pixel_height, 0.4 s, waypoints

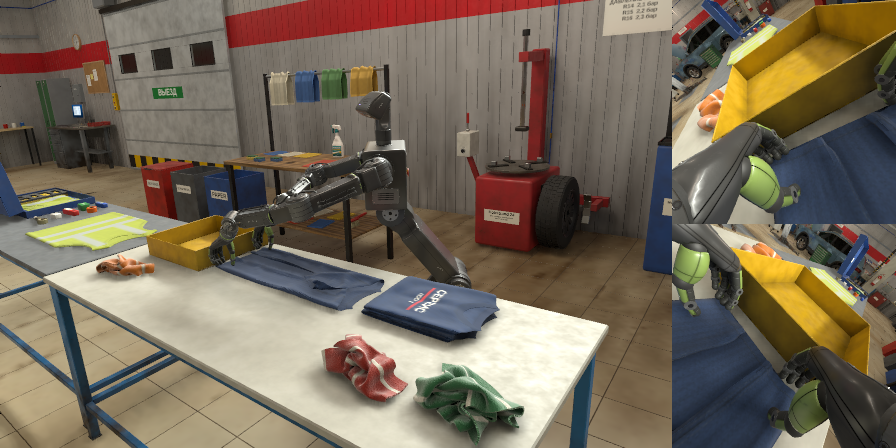R -359 699 2039, -4 100 -9, -95 -1 32, 43, tips 15 18 124, 21 76 125, 5 76 125, -12 77 121, -28 79 109. L -488 704 1892, 7 99 8, 81 -1 -58, 44, tips 15 -17 124, 21 -76 125, 4 -76 125, -12 -77 122, -27 -79 110. Base. Camera 729, -2 29 96, 100 6 0

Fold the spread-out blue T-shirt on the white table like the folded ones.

R263249016499500501501t500500500i500500500m500500500r500500500l500500500 L226263015500500500501t500500500i500500500m500500500r500500500l500500500 B500500500
